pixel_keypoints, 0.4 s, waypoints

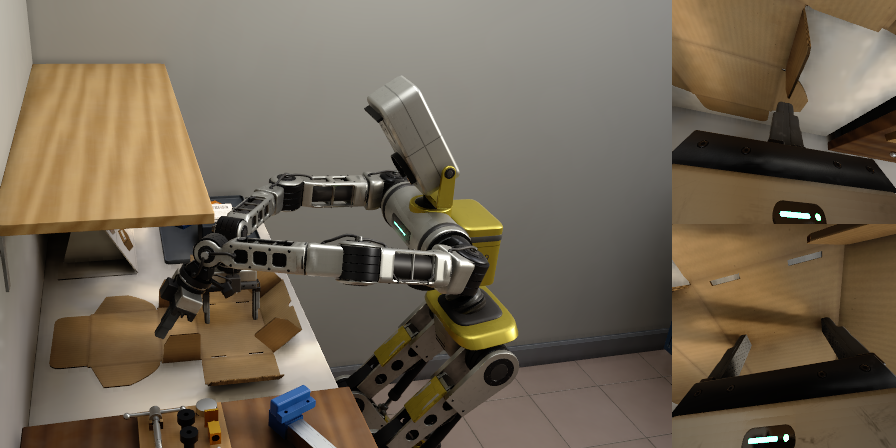R -242 211 1774, -4 94 33, 96 -5 26, 99. L -357 220 1574, -54 80 26, 26 45 -85, 0. Base. Camera 1779, 7 -90 -43

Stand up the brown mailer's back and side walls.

R395572504368647503423640505 L351612511323685508323674512 B500500500
